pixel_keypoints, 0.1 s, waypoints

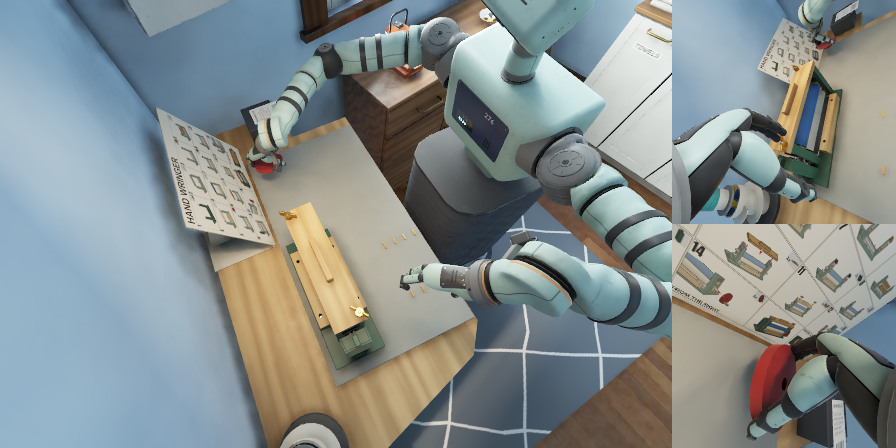R -215 -190 997, 23 21 95, -97 -5 25, 81, tips 12 -12 103, 18 90 104, 3 88 106. L 170 113 561, 5 45 89, 96 21 -16, 70, tips 13 2 105, 18 -81 106, 4 -81 106. Base. Camera 875, -6 -45 -89

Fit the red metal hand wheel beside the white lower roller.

R415379482450416461424424467t499524504i499483504m500490500 L612561501618602502570585500t500500500i500500500m500500500 B500500500
